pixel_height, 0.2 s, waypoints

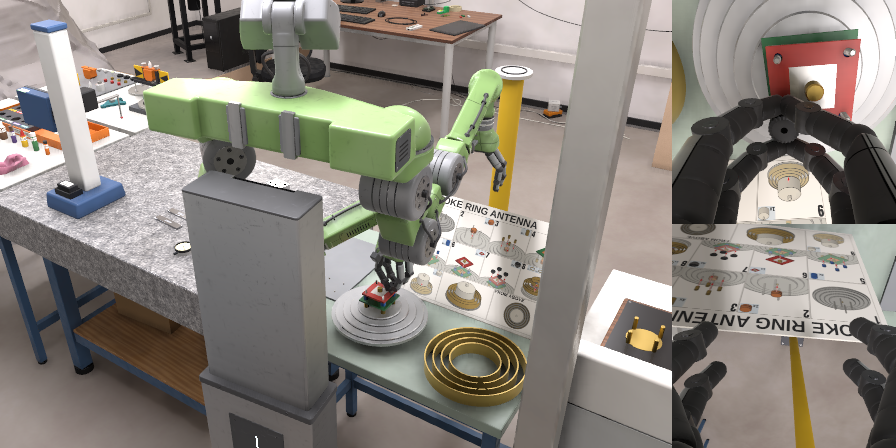R 353 794 1579, 0 100 0, -88 0 47, 100, tips 18 -58 146, 18 58 147, -18 58 147, -18 -58 147. L 128 1013 1421, 0 100 0, -75 0 67, 0, tips 19 3 145, 18 -6 147, -18 -2 145, -18 7 146. Base. Camera 1139, -1 50 86, 100 2 0

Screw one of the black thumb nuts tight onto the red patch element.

R475179344500500500501t500500501i500500500m500500500r500500500 L393283125500560500500t499478486i500536475m500531478r500466477 B500500500
